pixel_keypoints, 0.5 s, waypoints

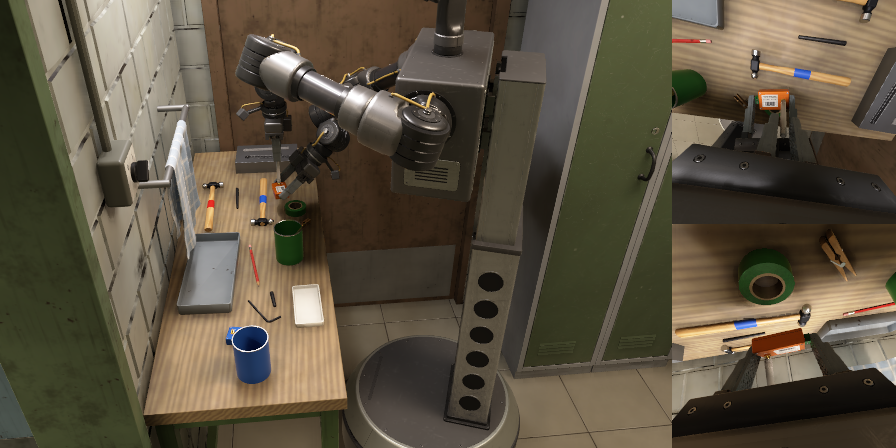R -154 -101 1726, -70 67 24, 25 54 -80, 69. L -163 -192 1691, 1 82 57, -3 -57 82, 16. Base. Camera 971, -1 -83 -56

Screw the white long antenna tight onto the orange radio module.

R474401500442435498448456502 L438336500435394495446397505 B500500500
